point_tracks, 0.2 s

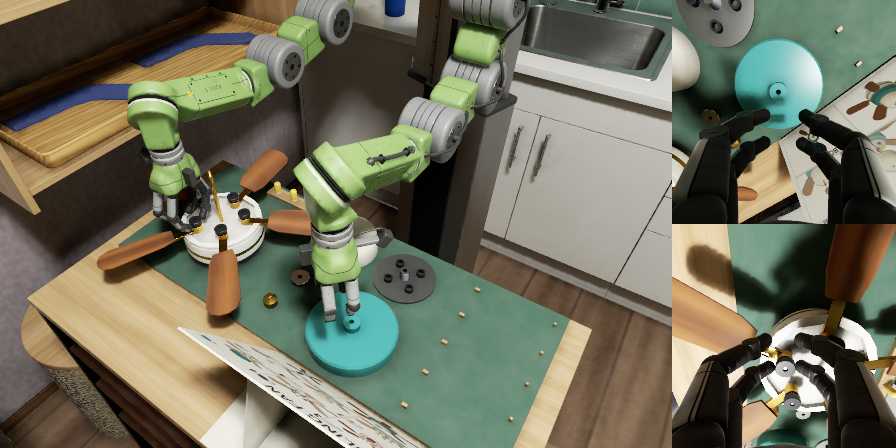R -303 -15 1007, 3 72 69, 53 -60 61, 24, tips 19 -20 146, 18 20 147, -18 21 147, -18 -19 147. L 0 123 806, 3 72 69, 22 67 -71, 31, tips 19 23 146, 18 -23 147, -18 -24 147, -18 23 146. Base. Camera 786, -3 -72 -69
0: (172.0, 168.9, 0.924)
1: (179.3, 222.2, 0.993)
2: (194.5, 209.6, 1.020)
3: (0.019, -0.020, 0.146)
4: (0.018, 0.020, 0.147)
5: (-0.018, 0.021, 0.147)
6: (-0.018, -0.019, 0.147)
10: (332.2, 248.2, 0.723)
11: (338.3, 310.8, 0.788)
12: (331.5, 286.7, 0.824)
13: (0.019, 0.023, 0.146)
14: (0.018, -0.023, 0.147)
15: (-0.018, -0.024, 0.147)
16: (-0.018, 0.023, 0.146)
base: (0.000, 0.000, 0.000)

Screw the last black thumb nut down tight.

0: (171.1, 170.3, 0.922)
1: (178.7, 225.4, 0.988)
2: (193.7, 209.1, 1.022)
3: (0.019, -0.024, 0.146)
4: (0.018, 0.024, 0.147)
5: (-0.018, 0.024, 0.146)
6: (-0.018, -0.024, 0.146)
10: (332.2, 248.4, 0.723)
11: (338.4, 311.1, 0.788)
12: (331.5, 286.6, 0.824)
13: (0.019, 0.024, 0.147)
15: (-0.018, -0.023, 0.147)
